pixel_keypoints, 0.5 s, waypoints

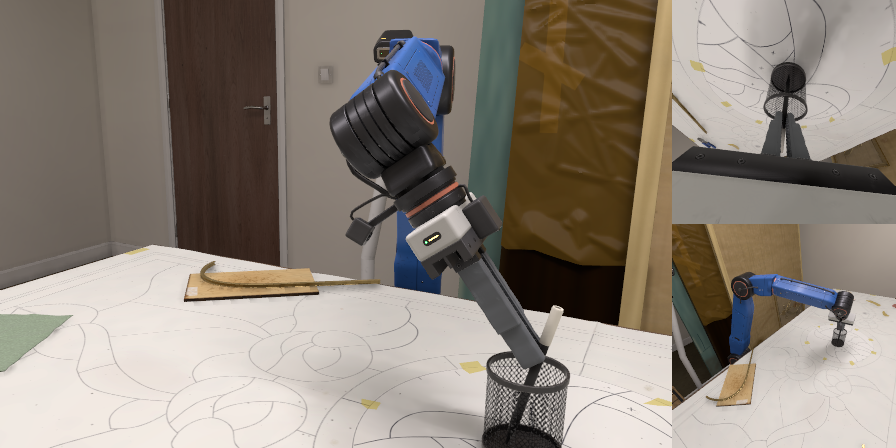R 196 128 610, 54 84 -4, 39 -21 90, 9. Camera 379, 0 -97 -22

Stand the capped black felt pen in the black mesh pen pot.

R627536499688697487692671511
